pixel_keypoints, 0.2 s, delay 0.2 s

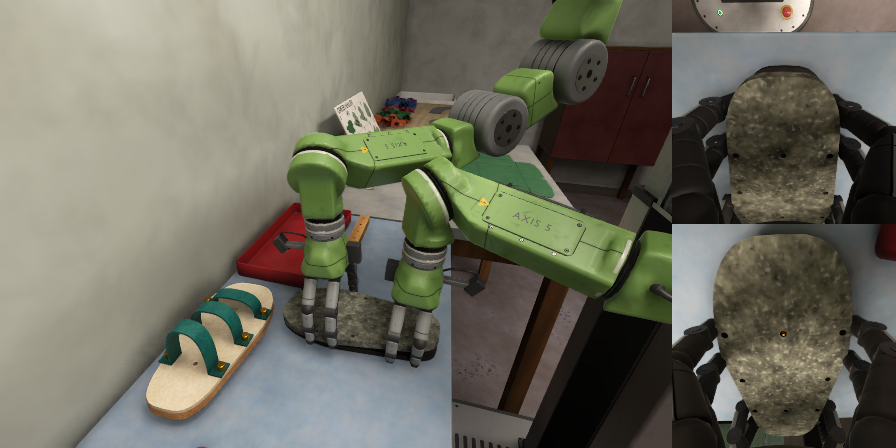R -4 146 607, 8 89 44, 29 -44 85, 111, tips 18 -64 147, 18 63 147, -18 65 147, -18 -65 147. L 116 181 584, -5 88 48, -30 44 -84, 70, tips 19 44 147, 18 -43 146, -18 -48 147, -18 49 147. Base. Camera 1224, 2 -88 -47

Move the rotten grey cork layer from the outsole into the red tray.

R495531490486658504507592484t500527502i501457500m501457501r501543501 L583582505567696515573646494t500481497i500530495m500537493r500462493 B500500500
